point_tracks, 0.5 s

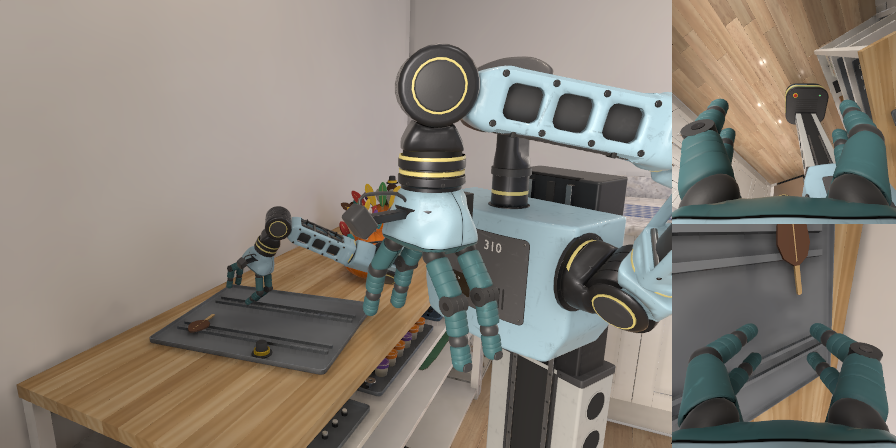R -244 176 1364, -46 81 37, -76 -57 31, 53, tips 19 -35 131, 19 35 131, -19 35 131, -19 -35 131. L 87 95 498, 1 97 25, -53 -21 82, 112, tips 19 66 131, 19 -66 131, -19 -66 131, -19 66 131. Base. Camera 587, -1 -97 -25
0: (261.2, 253.7, 1.319)
1: (252.8, 297.8, 1.353)
2: (233.3, 280.9, 1.375)
3: (0.019, -0.035, 0.131)
4: (0.019, 0.035, 0.131)
5: (-0.019, 0.035, 0.131)
6: (-0.019, -0.035, 0.131)
10: (429.4, 199.8, 0.467)
11: (383.8, 298.9, 0.552)
12: (476.3, 349.1, 0.443)
13: (0.019, 0.066, 0.131)
14: (0.019, -0.066, 0.131)
15: (-0.019, -0.066, 0.131)
16: (-0.019, 0.066, 0.131)
base: (0.000, 0.000, 0.000)

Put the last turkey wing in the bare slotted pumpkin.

0: (204.0, 253.3, 1.278)
1: (216.2, 300.5, 1.301)
2: (192.6, 293.7, 1.327)
5: (-0.019, 0.036, 0.131)
10: (428.6, 200.1, 0.467)
11: (383.3, 299.1, 0.552)
12: (475.7, 349.4, 0.443)
